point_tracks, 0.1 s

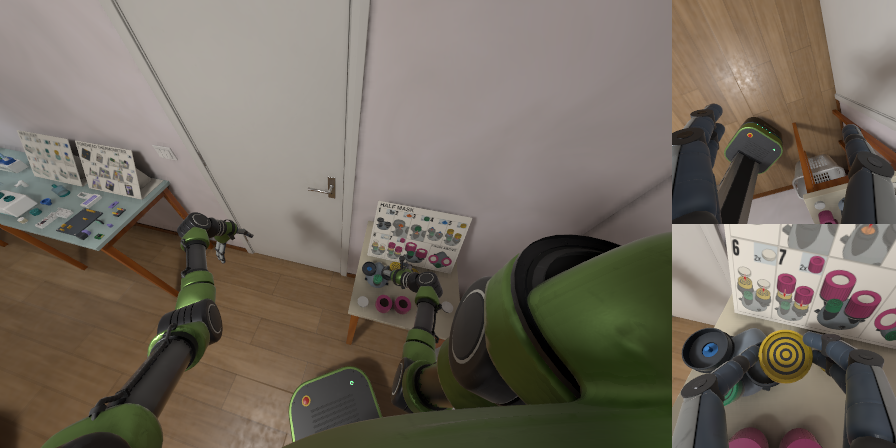R 269 194 1007, 6 -13 99, 99 -10 -8, 49, tips 0 -34 145, 12 29 146, -12 35 147. L -419 96 944, -1 58 81, 63 -63 46, 126, tips 0 75 145, 12 -74 147, -12 -74 147. Base. Camera 1833, 0 -62 -79
0: (401.0, 275.8, 0.888)
1: (387.2, 266.9, 1.009)
2: (402.7, 265.6, 1.004)
3: (0.000, -0.034, 0.145)
4: (0.012, 0.029, 0.146)
5: (-0.012, 0.035, 0.147)
10: (224.4, 229.9, 0.846)
11: (249.5, 234.5, 0.977)
12: (220.5, 257.8, 0.910)
13: (0.000, 0.075, 0.145)
14: (0.012, -0.074, 0.147)
15: (-0.012, -0.074, 0.147)
base: (0.000, 0.000, 0.000)

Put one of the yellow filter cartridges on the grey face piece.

0: (396.7, 276.1, 0.893)
1: (383.7, 267.2, 1.012)
2: (395.5, 265.4, 1.011)
3: (0.000, -0.030, 0.145)
4: (0.012, 0.028, 0.146)
5: (-0.012, 0.029, 0.146)
10: (224.5, 229.9, 0.846)
11: (249.5, 234.5, 0.977)
12: (220.5, 257.8, 0.910)
